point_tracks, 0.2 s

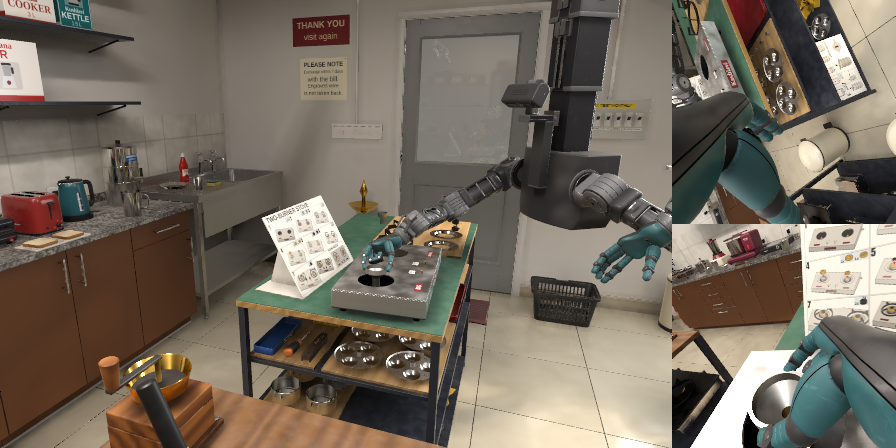R 129 139 1464, -21 80 -57, -96 -7 26, 42, tips 15 7 125, 14 84 125, 7 45 62, -10 43 56. L 666 122 1048, -62 74 -27, 25 -14 -96, 96, tips 15 12 123, 21 -106 124, 4 -106 125, -13 -107 122. Base. Camera 1496, 0 -97 -26
0: (380.7, 235.7, 1.532)
1: (384.5, 266.8, 1.456)
2: (365.5, 265.0, 1.472)
3: (0.015, 0.007, 0.125)
4: (0.014, 0.084, 0.125)
5: (0.007, 0.045, 0.062)
6: (-0.010, 0.043, 0.056)
10: (645.9, 237.1, 1.080)
11: (645.9, 275.1, 0.993)
12: (602.7, 276.4, 1.104)
13: (0.015, 0.012, 0.123)
14: (0.021, -0.106, 0.124)
15: (0.004, -0.106, 0.125)
16: (-0.013, -0.107, 0.122)
base: (0.000, 0.000, 0.000)

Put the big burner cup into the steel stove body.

0: (380.6, 239.2, 1.536)
1: (382.1, 270.2, 1.462)
2: (367.8, 268.8, 1.474)
3: (0.016, 0.027, 0.123)
4: (0.016, 0.065, 0.123)
10: (645.9, 237.1, 1.080)
11: (645.9, 275.0, 0.993)
12: (602.7, 276.4, 1.104)
